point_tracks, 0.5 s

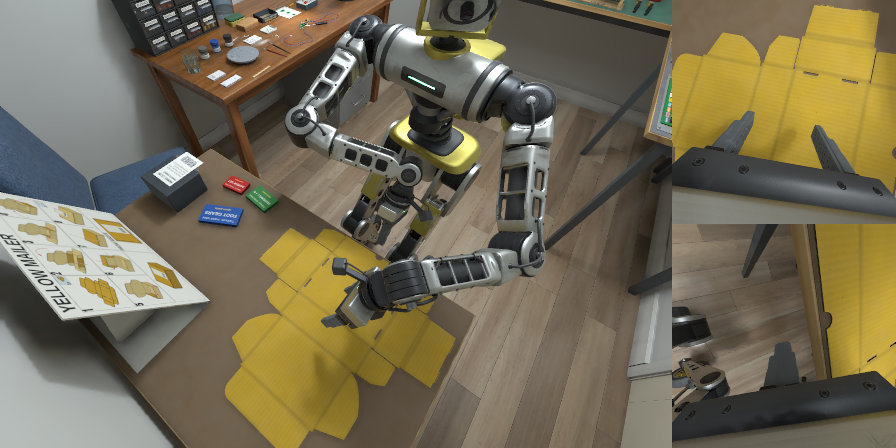R 126 43 824, -24 81 53, -54 34 -77, 0. L 7 175 639, -49 40 78, 55 -55 63, 80. Base. Camera 691, 1 -56 -83
0: (396.1, 201.8, 0.760)
1: (382.3, 237.4, 0.831)
2: (379.2, 240.2, 0.816)
10: (371.2, 292.8, 0.546)
11: (350.4, 288.7, 0.671)
12: (325.1, 322.8, 0.608)
base: (0.000, 0.000, 0.000)

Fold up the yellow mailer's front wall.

0: (396.6, 202.2, 0.759)
1: (382.9, 237.9, 0.831)
2: (379.7, 240.8, 0.815)
10: (370.2, 299.6, 0.569)
11: (350.3, 294.5, 0.694)
12: (325.9, 327.9, 0.631)
